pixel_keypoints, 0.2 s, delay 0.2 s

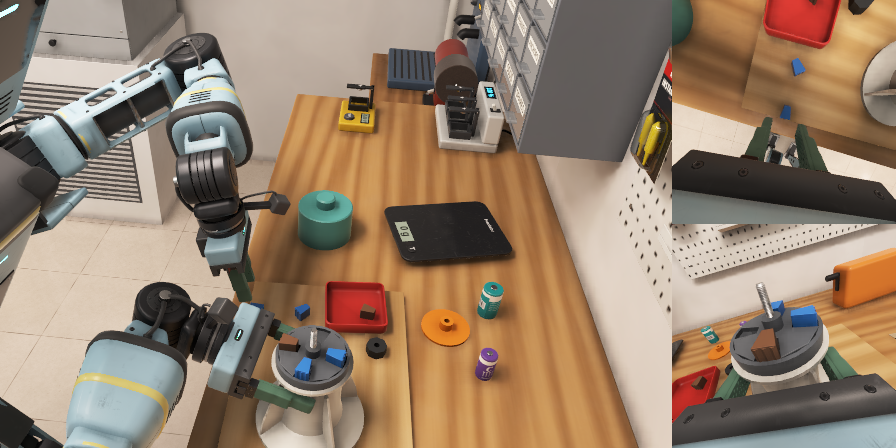R -31 196 772, 93 36 5, -19 60 -78, 79. L -142 95 938, 15 77 61, 1 62 -79, 33. Base. Camera 729, 5 -79 -61

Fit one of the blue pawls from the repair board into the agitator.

R389675500483684496467767505 L391510507408615506412579506 B500500500
